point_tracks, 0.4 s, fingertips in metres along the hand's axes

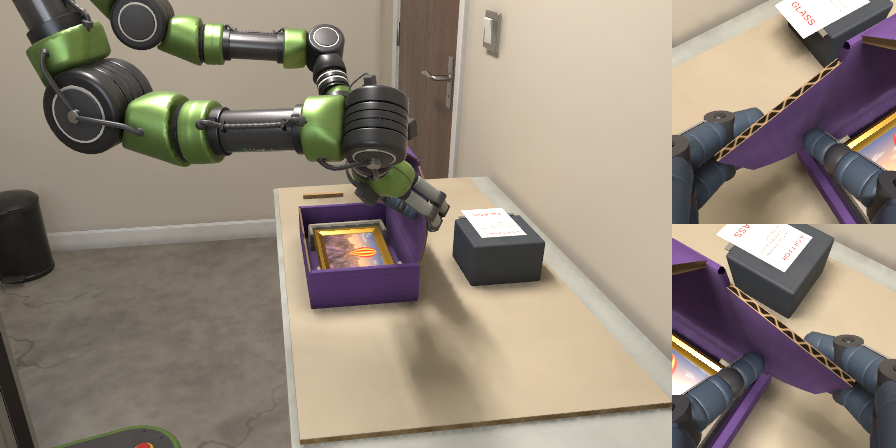R 124 -14 888, 57 49 66, 68 19 -71, 26, tips 0 -22 146, 12 21 146, -12 21 147. L 90 -134 1147, 65 75 7, -48 48 -73, 26, tips 0 22 146, 12 -21 146, -12 -21 147. Base. Camera 1389, -2 -91 -42
0: (377.4, 168.7, 0.808)
1: (408.5, 210.9, 0.904)
2: (432.8, 216.4, 0.872)
3 thumb: (0.000, -0.022, 0.146)
4 index: (0.012, 0.021, 0.146)
5 middle: (-0.012, 0.021, 0.147)
10: (341.3, 103.0, 1.138)
11: (377.7, 156.9, 1.130)
12: (387.9, 147.3, 1.163)
13 thumb: (0.000, 0.022, 0.146)
14 index: (0.012, -0.021, 0.146)
15 middle: (-0.012, -0.021, 0.147)
base: (0.000, 0.000, 0.000)

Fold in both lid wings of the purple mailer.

0: (362.9, 162.4, 0.818)
1: (405.6, 200.4, 0.907)
2: (418.3, 217.3, 0.872)
10: (333.3, 102.5, 1.121)
11: (377.3, 152.0, 1.115)
12: (377.3, 148.6, 1.160)
13 thumb: (0.000, 0.023, 0.146)
